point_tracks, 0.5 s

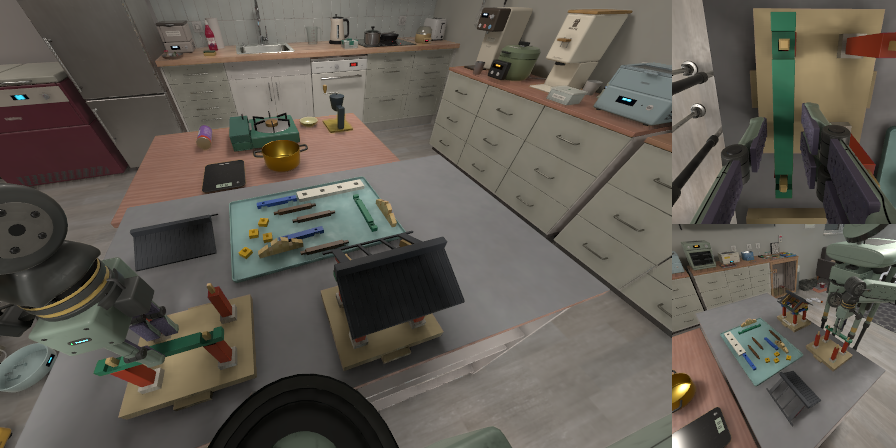R -268 176 354, 1 71 70, -29 -67 68, 29. Base. Camera 1333, 0 -72 -70
0: (95.8, 303.0, 0.270)
1: (149.5, 359.5, 0.337)
2: (157.1, 325.9, 0.371)
base: (0.000, 0.000, 0.000)

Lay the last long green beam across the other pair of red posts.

0: (154.8, 237.3, 0.290)
1: (191.2, 305.1, 0.355)
2: (201.0, 274.3, 0.394)
